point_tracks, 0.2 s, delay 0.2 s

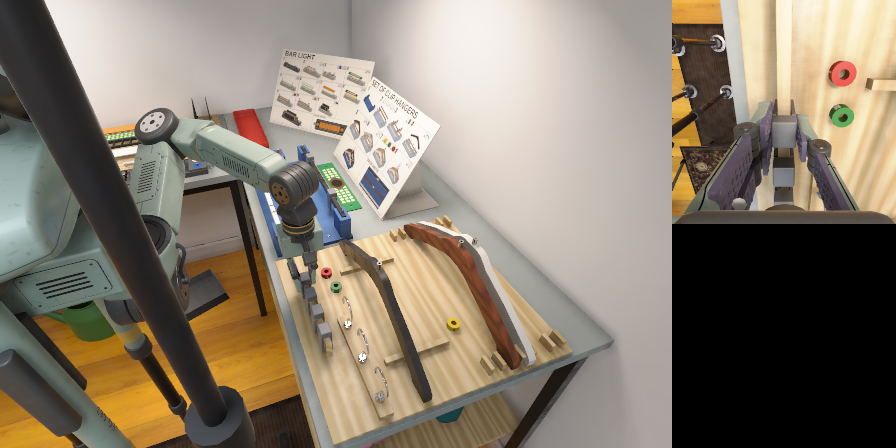R -70 120 831, 2 77 63, 94 -22 24, 21. Base. Camera 681, -3 -77 -63
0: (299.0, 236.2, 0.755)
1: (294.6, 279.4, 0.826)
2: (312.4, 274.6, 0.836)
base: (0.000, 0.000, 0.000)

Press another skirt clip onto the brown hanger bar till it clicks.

0: (297.5, 220.5, 0.732)
1: (297.9, 265.2, 0.805)
2: (306.9, 262.8, 0.810)
